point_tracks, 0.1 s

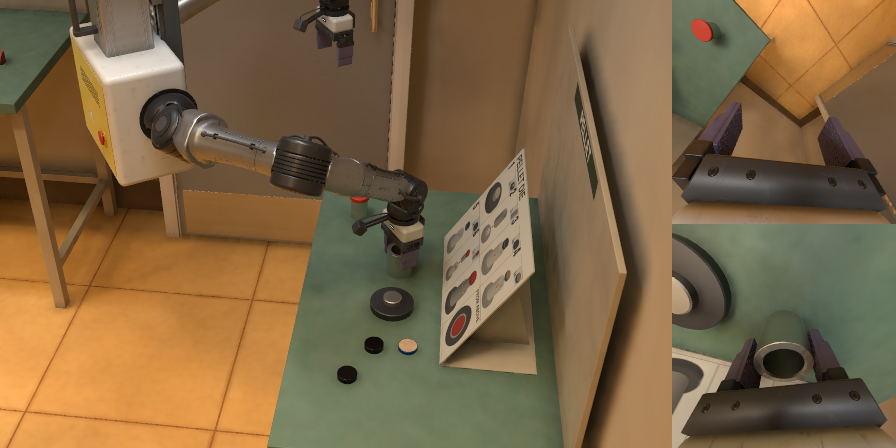R 144 68 2021, -1 80 60, -46 -54 71, 57. L -4 -417 2190, -1 80 60, -46 -54 71, 94. Camera 2168, 1 -80 -60
0: (402.6, 209.8, 1.949)
1: (408.4, 263.3, 1.994)
2: (390.8, 243.8, 2.048)
10: (333.6, 3.4, 2.118)
11: (322.6, 41.0, 2.231)
12: (344.1, 60.1, 2.150)

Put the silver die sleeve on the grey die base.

0: (402.3, 208.0, 1.919)
1: (407.1, 260.9, 1.967)
2: (391.6, 243.8, 2.015)
10: (333.6, 3.5, 2.117)
11: (322.6, 41.1, 2.230)
12: (344.2, 60.2, 2.149)
